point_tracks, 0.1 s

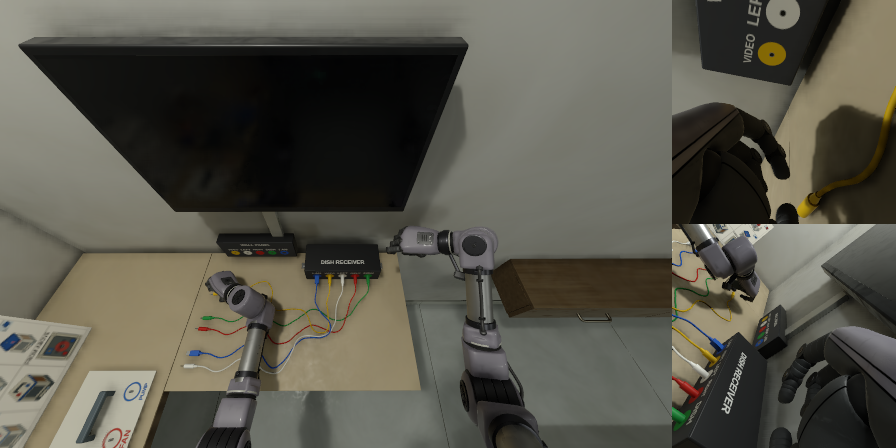R 188 85 688, -27 27 92, -95 -24 -20, 10, tips 16 29 108, 22 64 109, 5 43 74, -11 40 66, -27 38 60. L -410 234 788, -66 52 54, 38 85 -36, 10, tips 16 -29 108, 22 -64 109, 5 -43 74, -11 -40 66, -27 -38 59. Base. Head 0 55. Camera 809, 0 -57 -82
0: (420.4, 243.1, 0.577)
1: (400.6, 251.6, 0.691)
2: (391.8, 249.5, 0.685)
3: (0.016, 0.029, 0.108)
4: (0.022, 0.064, 0.109)
5: (0.005, 0.043, 0.074)
6: (-0.011, 0.040, 0.066)
7: (-0.027, 0.038, 0.060)
10: (232.4, 275.9, 0.723)
11: (219.2, 293.5, 0.782)
12: (217.5, 285.4, 0.793)
13: (0.016, -0.029, 0.108)
14: (0.022, -0.064, 0.109)
15: (0.005, -0.043, 0.074)
16: (-0.011, -0.040, 0.066)
17: (-0.027, -0.038, 0.059)
base: (0.000, 0.000, 0.000)
head: (-0.001, 0.959)

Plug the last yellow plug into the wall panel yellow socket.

0: (420.4, 243.1, 0.577)
1: (400.6, 251.6, 0.691)
2: (391.7, 249.5, 0.685)
3: (0.016, 0.028, 0.108)
6: (-0.012, 0.040, 0.066)
7: (-0.027, 0.038, 0.059)
10: (234.4, 278.5, 0.737)
11: (221.3, 295.5, 0.797)
12: (219.7, 287.4, 0.808)
15: (0.005, -0.043, 0.075)
17: (-0.027, -0.038, 0.060)
